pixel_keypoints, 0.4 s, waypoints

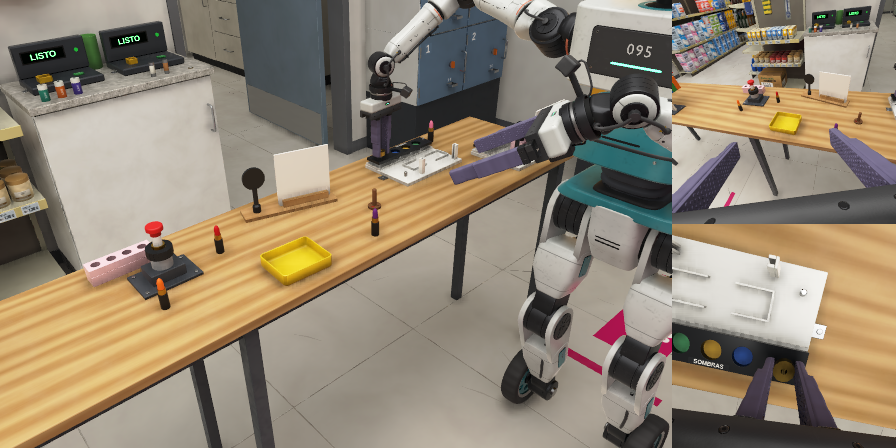R 135 -220 1684, 4 86 51, -72 38 -59, 29. L 231 -110 955, -74 25 62, 47 -47 75, 128. Base. Camera 1531, -4 -86 -51

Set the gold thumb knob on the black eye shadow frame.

R544332501550390491537390510 L701366500 B500500500
